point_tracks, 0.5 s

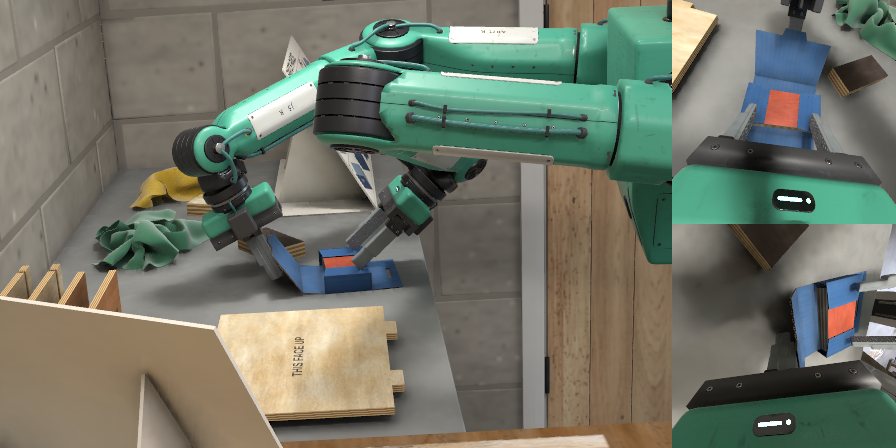R -93 68 1670, 47 83 30, 88 -47 -7, 0. L 33 38 1675, -70 70 16, -8 -29 95, 78. Base. Camera 582, -6 -95 -30
0: (232.8, 201.4, 1.633)
1: (267.0, 271.8, 1.670)
2: (278.7, 265.5, 1.669)
10: (414.3, 192.3, 1.656)
11: (354.2, 238.5, 1.721)
12: (360.8, 259.4, 1.628)
base: (0.000, 0.000, 0.000)

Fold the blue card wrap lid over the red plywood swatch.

0: (252.9, 185.7, 1.630)
1: (283.2, 258.6, 1.667)
2: (302.6, 248.1, 1.665)
10: (413.2, 196.8, 1.657)
11: (354.1, 244.1, 1.723)
12: (360.7, 264.8, 1.629)
